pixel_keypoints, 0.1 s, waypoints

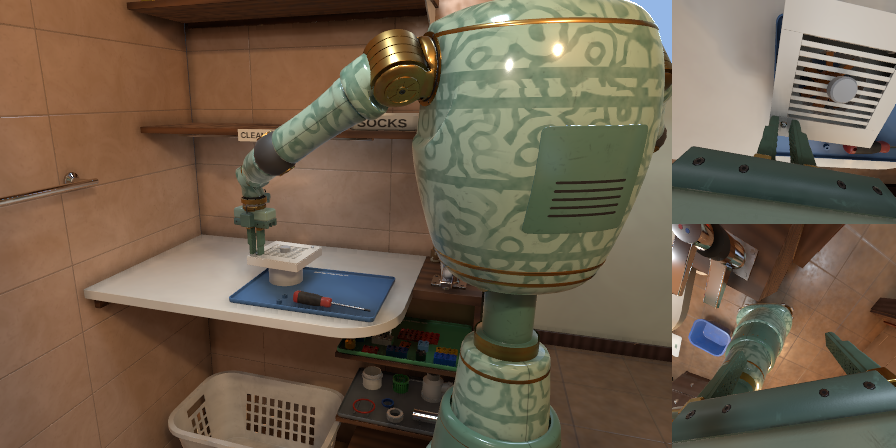R 465 8 1175, 0 97 26, 92 -10 38, 110. L -221 73 1313, 1 96 27, 89 11 -44, 16. Base. Camera 514, 0 -97 -26

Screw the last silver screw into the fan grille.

L418475500427538499414535502 B500500500
